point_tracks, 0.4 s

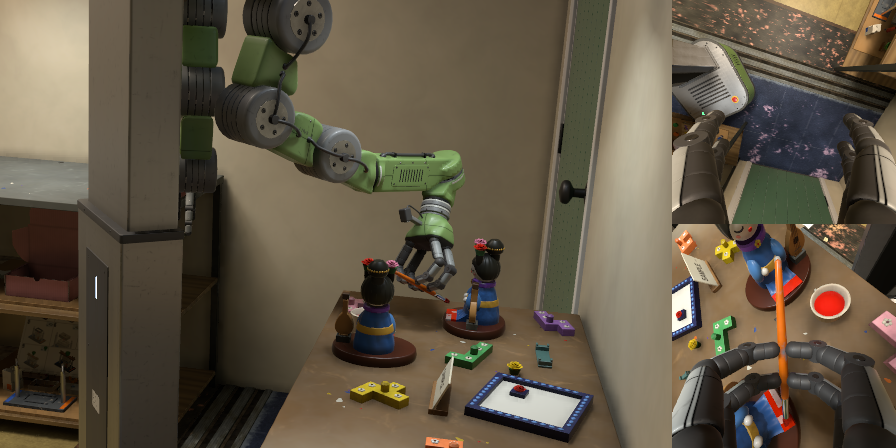R 158 125 1678, -23 91 -34, -71 9 70, 4, tips 18 -11 129, 18 9 129, -18 10 129, -18 -11 129. L -376 -4 2163, -6 97 24, -10 -24 97, 126, tips 18 74 147, 18 -74 147, -18 -74 147, -18 74 147. Base. Camera 1385, 6 -97 -23
0: (429.9, 230.9, 1.720)
1: (423.0, 288.3, 1.670)
2: (413.0, 288.8, 1.687)
3: (0.018, -0.011, 0.129)
4: (0.018, 0.009, 0.129)
5: (-0.018, 0.010, 0.129)
6: (-0.018, -0.011, 0.129)
10: (182.6, 173.3, 2.134)
11: (183.9, 214.6, 2.233)
12: (179.6, 228.8, 2.092)
13: (0.018, 0.074, 0.147)
14: (0.018, -0.074, 0.147)
15: (-0.018, -0.074, 0.147)
16: (-0.018, 0.074, 0.147)
base: (0.000, 0.000, 0.000)

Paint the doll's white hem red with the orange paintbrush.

0: (422.1, 227.6, 1.712)
1: (413.9, 285.1, 1.663)
2: (405.8, 285.6, 1.677)
3: (0.018, -0.004, 0.125)
4: (0.018, -0.004, 0.120)
5: (-0.018, -0.006, 0.117)
6: (-0.018, 0.006, 0.119)
10: (182.6, 173.4, 2.135)
11: (183.8, 214.6, 2.233)
12: (179.6, 228.8, 2.092)
